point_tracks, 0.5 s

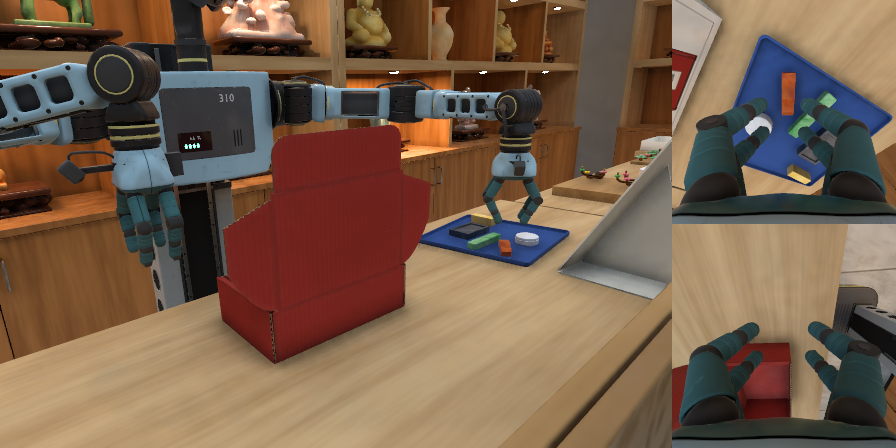R -249 30 609, 4 96 28, -60 -20 77, 50, tips 18 -33 131, 19 33 131, -19 33 131, -19 -33 131. L 364 -18 936, 4 96 28, -97 -3 25, 33, tips 19 25 131, 19 -25 131, -19 -25 131, -19 25 131. Base. Camera 342, -4 -96 -28
0: (138.0, 157.0, 0.575)
1: (159.7, 251.7, 0.582)
2: (145.0, 239.3, 0.636)
3: (0.018, -0.033, 0.131)
4: (0.019, 0.033, 0.131)
5: (-0.019, 0.033, 0.131)
6: (-0.019, -0.033, 0.131)
10: (513.3, 156.9, 0.902)
11: (495.6, 214.0, 0.942)
12: (522.8, 214.7, 0.929)
13: (0.019, 0.025, 0.131)
14: (0.019, -0.025, 0.131)
15: (-0.019, -0.025, 0.131)
16: (-0.019, 0.025, 0.131)
base: (0.000, 0.000, 0.000)

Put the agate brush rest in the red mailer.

0: (137.8, 157.2, 0.575)
1: (159.6, 251.8, 0.582)
2: (144.8, 239.4, 0.636)
10: (510.1, 180.8, 0.912)
11: (492.9, 236.2, 0.952)
12: (519.6, 237.2, 0.939)
